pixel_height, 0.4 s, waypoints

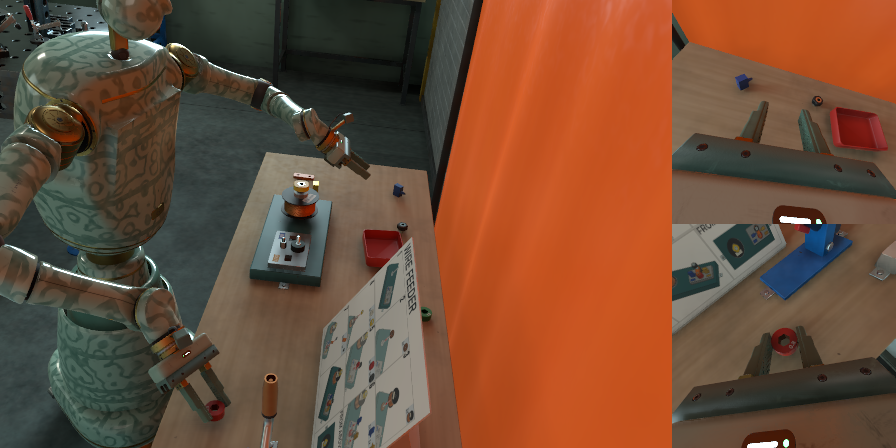R -134 853 700, 62 63 -46, -60 0 -80, 34. L 154 758 1468, 82 57 -2, -1 -1 -100, 43. Base. Camera 886, 5 54 84, 100 -9 0

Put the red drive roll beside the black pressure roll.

R235331072500474499490 L364169128 B500500500
